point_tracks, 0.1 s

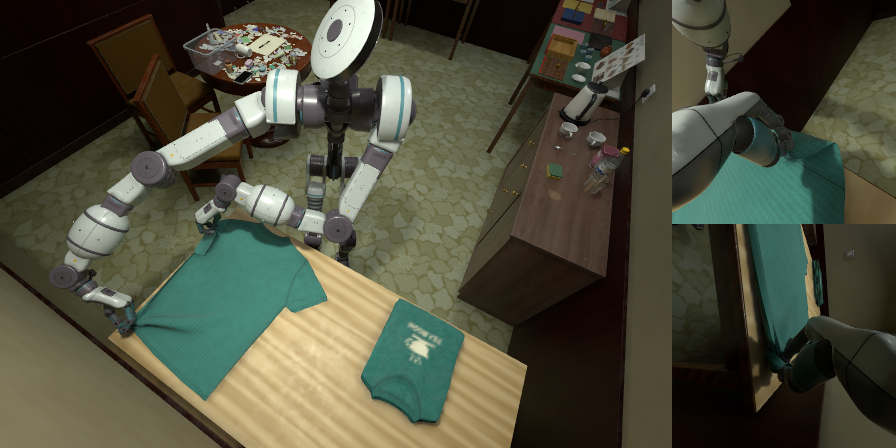R -772 372 1120, 2 97 25, 100 -4 9, 0, tips 22 55 151, 33 69 155, 5 63 153. L -528 15 1341, -4 56 83, 88 -37 30, 0, tips 20 -59 149, 34 -60 152, 6 -70 154. Base. Camera 2012, 5 -56 -83
0: (114.9, 295.7, 1.090)
1: (118.5, 326.0, 1.119)
2: (124.3, 325.7, 1.121)
3: (0.022, 0.055, 0.151)
4: (0.033, 0.069, 0.155)
5: (0.005, 0.063, 0.153)
10: (204.4, 209.8, 1.242)
11: (215.2, 225.6, 1.344)
12: (210.6, 227.3, 1.338)
13: (0.020, -0.059, 0.149)
14: (0.034, -0.060, 0.152)
15: (0.006, -0.070, 0.154)
base: (0.000, 0.000, 0.000)

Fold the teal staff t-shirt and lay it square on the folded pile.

0: (114.3, 295.7, 1.087)
1: (117.9, 326.1, 1.116)
2: (123.7, 325.7, 1.118)
3: (0.026, 0.085, 0.135)
4: (0.028, 0.043, 0.143)
5: (0.006, 0.055, 0.148)
10: (203.6, 209.1, 1.236)
11: (214.5, 225.0, 1.338)
12: (209.9, 226.7, 1.332)
13: (0.026, -0.086, 0.135)
14: (0.029, -0.045, 0.144)
15: (0.007, -0.056, 0.148)
